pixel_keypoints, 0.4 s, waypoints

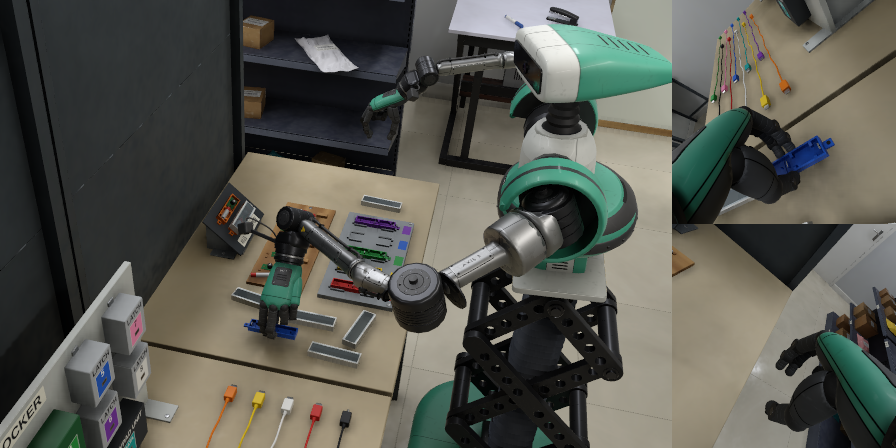R 121 -248 2087, -5 82 57, -97 -18 16, 40, tips 15 20 125, 24 75 126, 7 75 125, -10 41 66, -21 39 60. L -130 208 1547, -7 84 55, 21 -52 83, 21, tips 15 -27 124, 24 -63 126, 7 -64 125, -10 -41 56, -22 -41 51. Base. Camera 1946, 6 -82 -57

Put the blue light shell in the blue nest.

R547305500553367500532362500t500500500i500500500m500499501r500500500l500500500 L455555526457619521449628531t502488497i499507498m500505498r500498499l500500500 B500500500
